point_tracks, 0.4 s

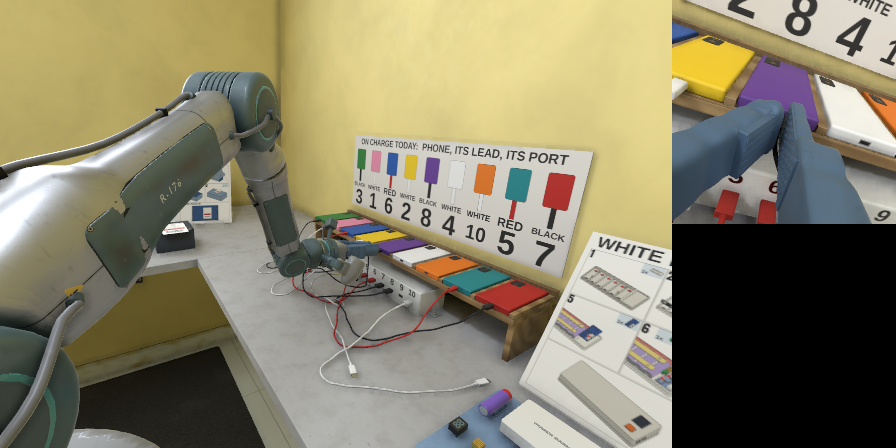R 100 68 895, 83 -2 55, 55 21 -81, 3. Base. Camera 426, 4 -96 -28
0: (335.0, 251.0, 0.828)
1: (369.0, 246.9, 0.904)
2: (374.4, 249.2, 0.885)
base: (0.000, 0.000, 0.000)

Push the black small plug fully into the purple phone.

0: (337.5, 250.4, 0.832)
1: (370.9, 246.1, 0.909)
2: (377.1, 248.8, 0.888)
